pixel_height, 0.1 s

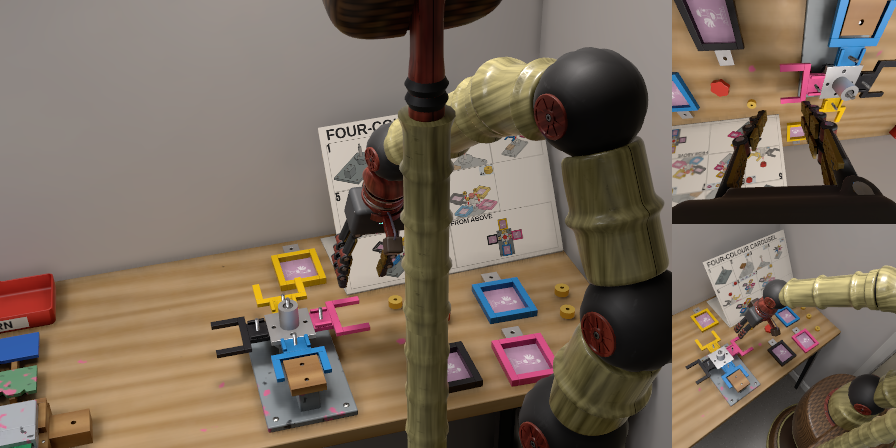R -3 910 1280, -19 93 32, -96 -11 -27, 56. Camera 1059, -3 54 84, 100 5 0

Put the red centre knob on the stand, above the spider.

R387273123496515499502
